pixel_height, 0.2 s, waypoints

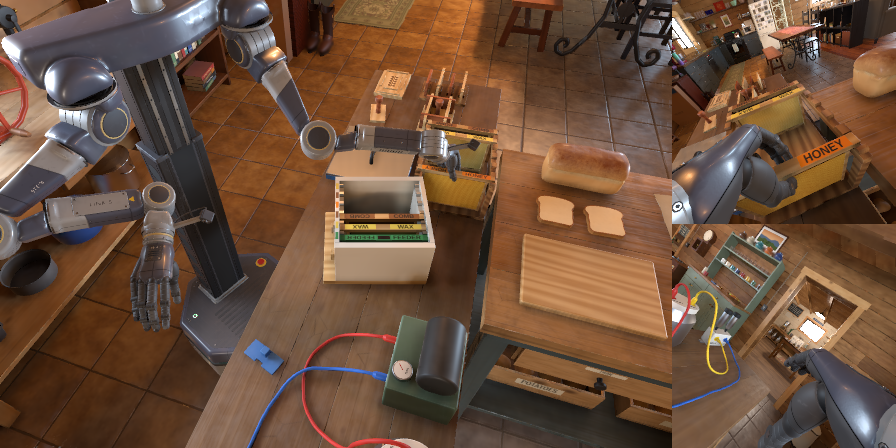R -347 772 439, 8 82 -57, 12 -57 -81, 96, tips 15 -12 123, 21 106 124, 4 106 125, -13 107 122, -28 104 102. L 358 910 993, 34 94 -7, -26 2 -96, 20, tips 15 -28 124, 24 -63 125, 6 -64 126, -10 -40 66, -21 -39 59. Base. Camera 1065, -1 76 65, 100 1 0

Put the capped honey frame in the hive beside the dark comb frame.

R169309293t500500500i500500500r500500500 L454172155500500500483t500495500i500503500m500505500r500500500l501500499 B500500500
